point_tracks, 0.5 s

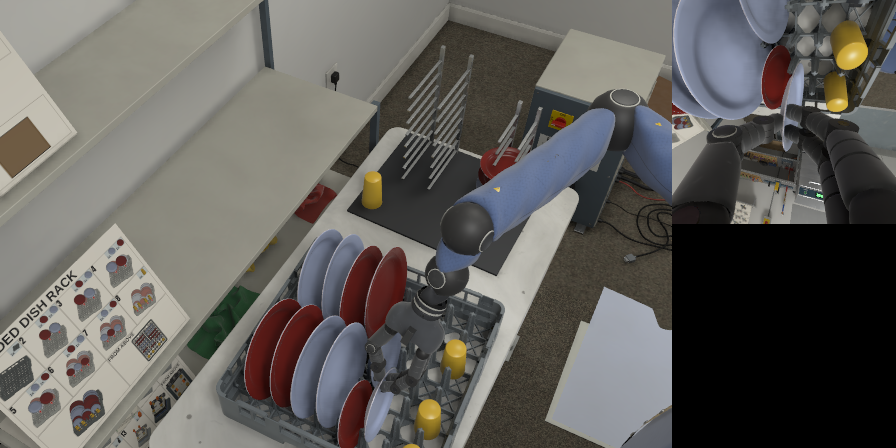R 96 295 1375, -37 78 49, 82 53 -22, 0, tips 0 -11 176, 15 9 178, -15 9 178. Base. Camera 2219, -1 -66 -75
0: (411.2, 331.3, 1.315)
1: (380.4, 372.3, 1.377)
2: (389.1, 378.3, 1.373)
3: (0.000, -0.011, 0.176)
4: (0.015, 0.009, 0.178)
5: (-0.015, 0.009, 0.178)
base: (0.000, 0.000, 0.000)

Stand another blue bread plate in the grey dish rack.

0: (411.8, 355.0, 1.374)
1: (381.2, 392.5, 1.436)
2: (389.5, 398.5, 1.431)
3: (0.000, 0.014, 0.162)
4: (0.015, -0.010, 0.169)
5: (-0.015, -0.013, 0.167)
